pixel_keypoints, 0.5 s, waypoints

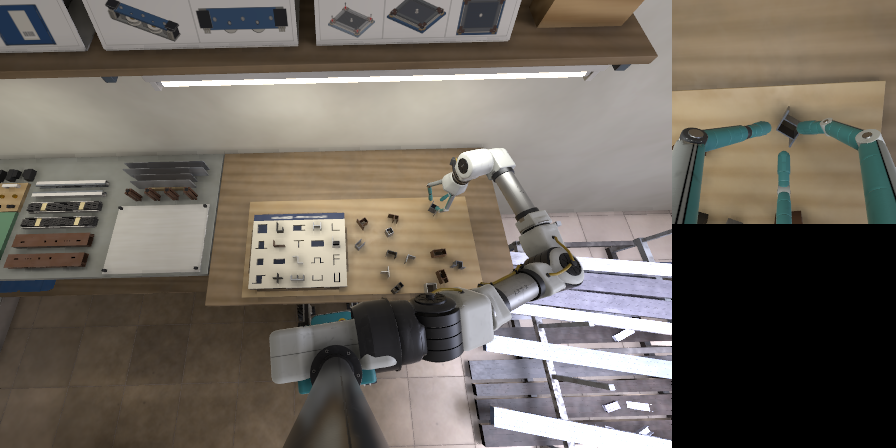R 399 -87 1150, -5 32 94, 85 51 -13, 35, tips 0 -24 200, 21 12 200, -21 12 200. Base. Camera 1975, -1 -36 -93

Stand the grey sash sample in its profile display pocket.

R605452542588466540602478535i500500500m500500500 B500500500
